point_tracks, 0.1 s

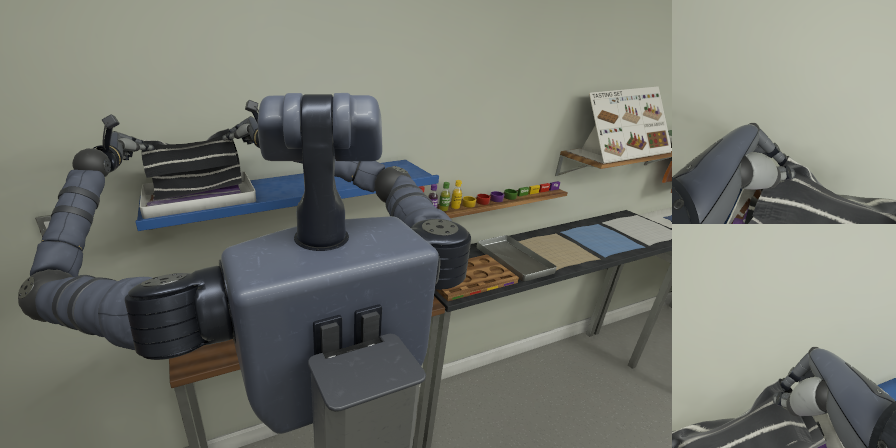R -310 -254 1185, -90 20 39, 15 -69 71, 0, tips 15 39 125, 16 52 126, 7 45 63, -10 43 56, -22 42 51. L -517 -213 1125, 51 -6 86, 74 54 -40, 0, tips 15 -40 126, 17 -53 126, 7 -45 63, -10 -43 56, -22 -42 51. Base. Camera 1816, -1 -89 -45
0: (261.7, 122.2, 1.138)
1: (225.8, 136.3, 1.177)
2: (228.2, 132.6, 1.192)
3: (0.015, 0.039, 0.125)
4: (0.016, 0.052, 0.126)
5: (0.007, 0.045, 0.063)
6: (-0.010, 0.043, 0.056)
7: (-0.022, 0.042, 0.051)
10: (102.0, 140.2, 1.022)
11: (147.8, 146.8, 1.121)
12: (143.7, 143.4, 1.129)
13: (0.015, -0.040, 0.126)
14: (0.017, -0.053, 0.126)
15: (0.007, -0.045, 0.063)
16: (-0.010, -0.043, 0.056)
17: (-0.022, -0.042, 0.051)
base: (0.000, 0.000, 0.000)

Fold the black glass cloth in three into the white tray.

0: (262.6, 125.5, 1.135)
1: (226.7, 140.3, 1.174)
2: (229.0, 136.5, 1.188)
3: (0.016, 0.051, 0.122)
4: (0.018, 0.041, 0.122)
6: (-0.010, 0.042, 0.056)
7: (-0.021, 0.042, 0.051)
10: (102.6, 144.2, 1.020)
11: (148.5, 150.9, 1.119)
12: (144.4, 147.6, 1.127)
13: (0.016, -0.054, 0.122)
14: (0.018, -0.041, 0.122)
16: (-0.011, -0.043, 0.056)
17: (-0.021, -0.041, 0.051)
base: (0.000, 0.000, -0.001)
